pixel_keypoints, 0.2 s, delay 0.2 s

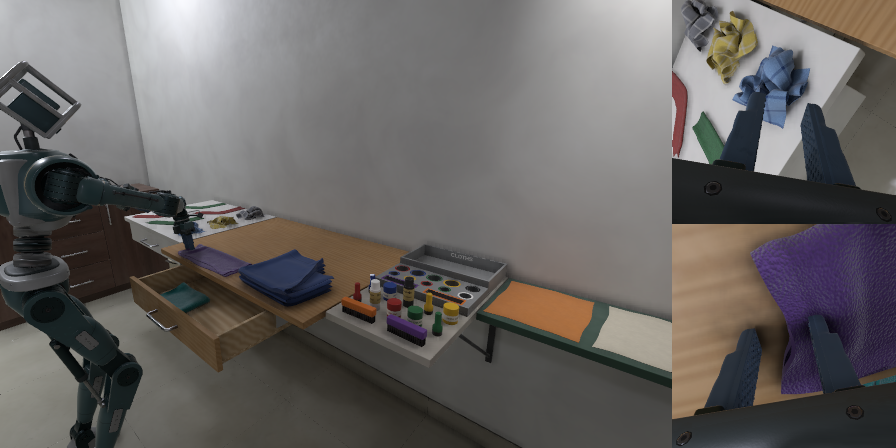R -681 108 1638, 17 96 23, 74 3 -68, 37. L -912 -81 1708, 67 42 61, -18 89 -41, 29. Base. Camera 1403, -1 -96 -29

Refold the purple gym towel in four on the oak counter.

R347490495350526500357529494
